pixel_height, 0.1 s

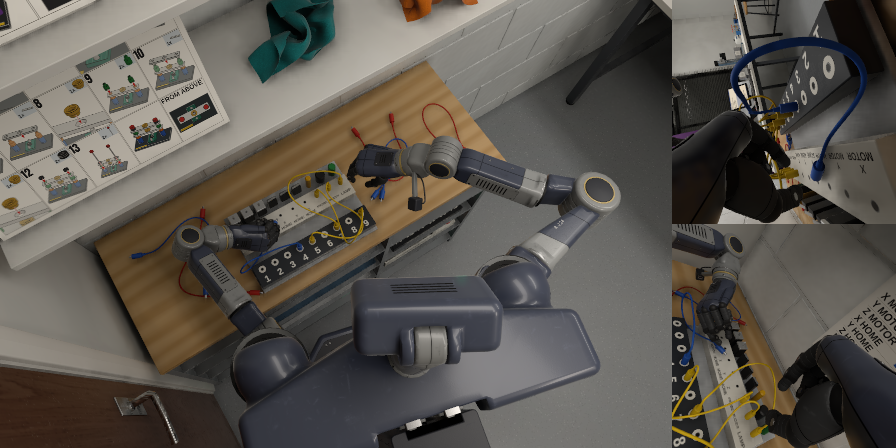R 66 1183 508, -23 97 6, -95 -24 22, 12, tips 15 28 124, 15 66 125, 6 44 75, -10 40 66, -22 39 59. L -166 1359 459, 37 58 72, -89 0 45, 11, tips 15 -28 125, 15 -65 126, 6 -44 74, -10 -40 66, -22 -39 59. Base. Camera 1444, 1 95 32, 100 -1 0

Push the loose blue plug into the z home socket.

R360181261500500500499t500500500i500501500m500500501r500500500l500500500 L269224082i501500500m500500499r500500499l501500500 B500500500
